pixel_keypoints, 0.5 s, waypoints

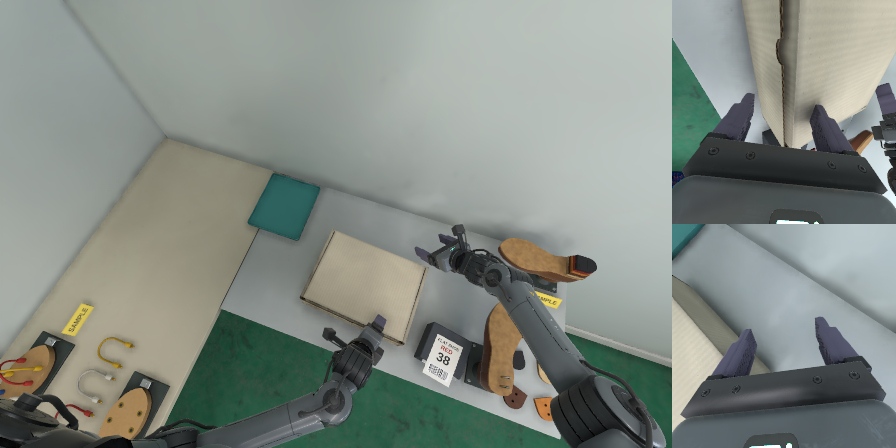R 294 66 928, -32 -23 92, 88 -43 19, 80. L 100 297 823, 32 -2 95, 52 -83 -19, 76. Base. Head 20 66. Camera 1791, 0 -41 -91

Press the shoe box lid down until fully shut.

R620550500 L525686517544640515526679514 B500500500
